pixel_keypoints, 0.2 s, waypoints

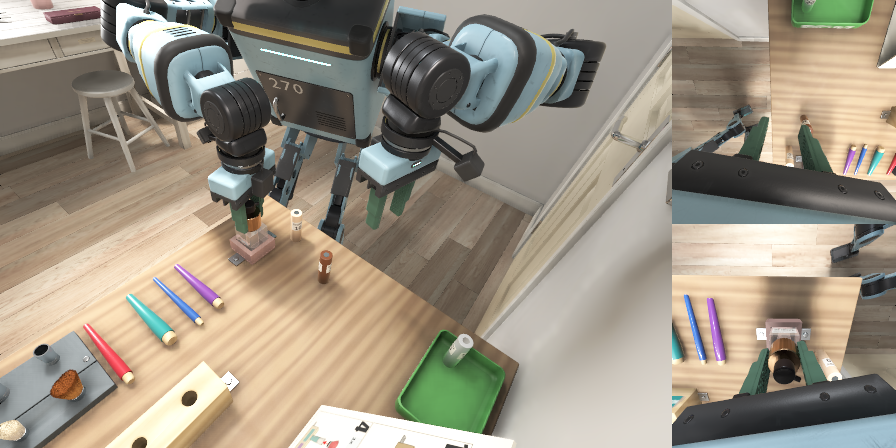R -155 -11 604, -10 69 71, 42 -62 66, 37. L 76 -17 512, -10 69 72, -77 40 -49, 42. Base. Camera 520, 10 -70 -71

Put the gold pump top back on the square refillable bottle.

R407410502402498514425483490 L567382500534494500562471500
